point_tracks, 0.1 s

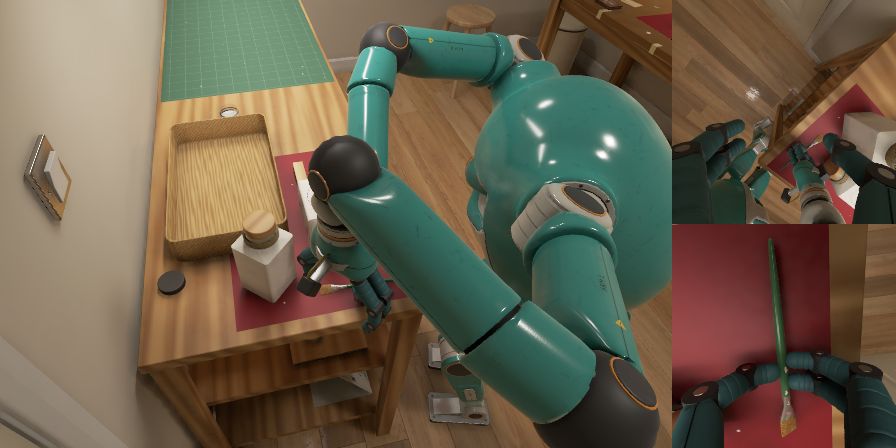R 50 127 893, 1 67 74, 16 73 -66, 5, tips 0 -12 128, 12 10 129, -12 11 129. L 9 105 617, 0 68 74, -80 -44 40, 85, tips 0 52 145, 12 -50 146, -12 -51 147. Base. Camera 1542, 0 -68 -74
0: (361.6, 248.5, 0.804)
1: (358.2, 280.4, 0.901)
2: (360.7, 290.7, 0.885)
3: (0.000, -0.012, 0.128)
4: (0.012, 0.010, 0.129)
5: (-0.012, 0.011, 0.129)
10: (342.1, 242.9, 0.528)
11: (312.1, 279.5, 0.638)
12: (372.7, 317.4, 0.596)
13: (0.000, 0.052, 0.145)
14: (0.012, -0.050, 0.146)
15: (-0.012, -0.051, 0.147)
base: (0.000, 0.000, 0.000)

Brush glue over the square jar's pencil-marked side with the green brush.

0: (361.5, 248.4, 0.805)
1: (358.4, 280.7, 0.902)
2: (360.5, 289.8, 0.887)
3: (0.000, -0.011, 0.128)
4: (0.012, 0.008, 0.129)
5: (-0.012, 0.010, 0.129)
10: (341.9, 242.7, 0.529)
11: (311.8, 279.3, 0.638)
12: (372.6, 317.2, 0.596)
14: (0.012, -0.051, 0.146)
15: (-0.012, -0.051, 0.146)
